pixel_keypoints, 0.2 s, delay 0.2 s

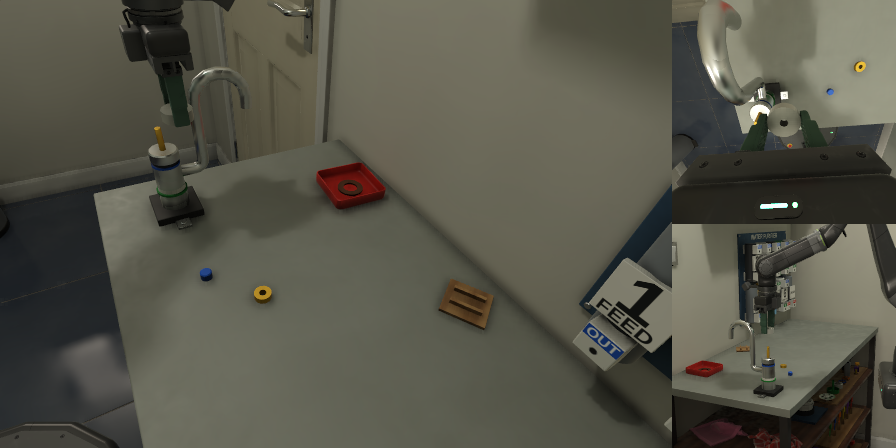R -232 -166 570, -7 75 66, 50 60 -63, 43. Base. Camera 481, 7 -75 -66

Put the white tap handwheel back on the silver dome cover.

R298209573315322559322345568 B500500500
